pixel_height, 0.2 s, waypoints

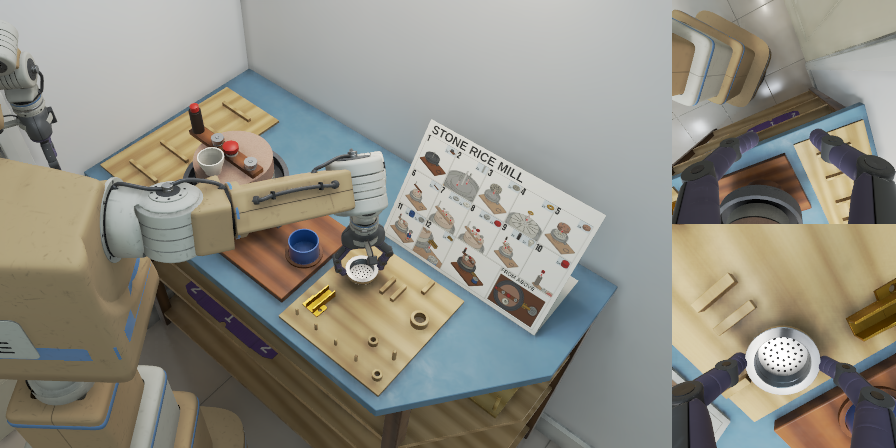R 58 1188 872, 0 100 0, -98 0 -18, 67, tips 0 -43 146, 0 40 147. L -588 975 989, 0 100 0, -45 0 89, 50, tips 0 34 146, 0 -33 147. Base. Camera 1229, 0 77 64, 100 0 0

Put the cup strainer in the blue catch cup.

R350256071501490501485t500512499i500483498 L054162254499500500501t500500500i500500500 B500500500
